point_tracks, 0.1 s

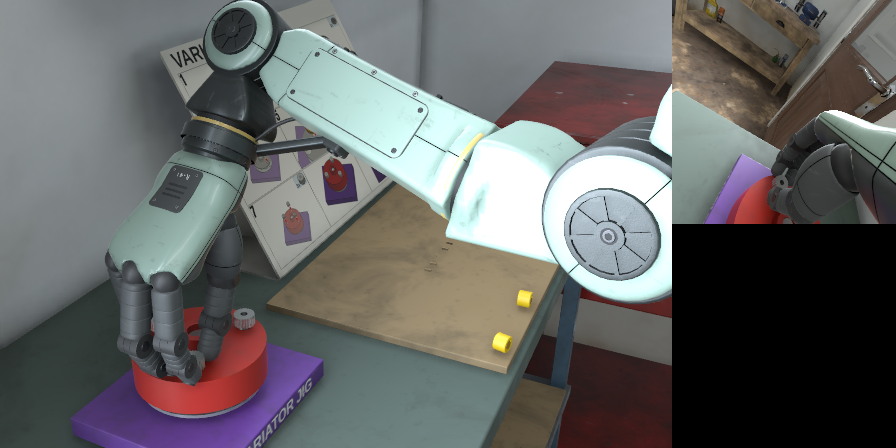R -121 108 667, 0 90 43, -55 36 -75, 13, tips 21 40 148, 31 72 150, 8 72 149, -14 50 70. Camera 1278, 0 -90 -43
0: (180.5, 223.2, 0.615)
1: (205.8, 341.7, 0.680)
2: (178.5, 360.7, 0.655)
3: (0.021, 0.040, 0.148)
4: (0.031, 0.072, 0.150)
5: (0.008, 0.072, 0.149)
6: (-0.014, 0.050, 0.070)

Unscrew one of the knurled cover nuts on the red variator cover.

0: (180.3, 223.9, 0.615)
1: (209.4, 344.1, 0.677)
2: (174.5, 359.6, 0.656)
3: (0.021, 0.039, 0.148)
4: (0.031, 0.073, 0.150)
5: (0.008, 0.073, 0.149)
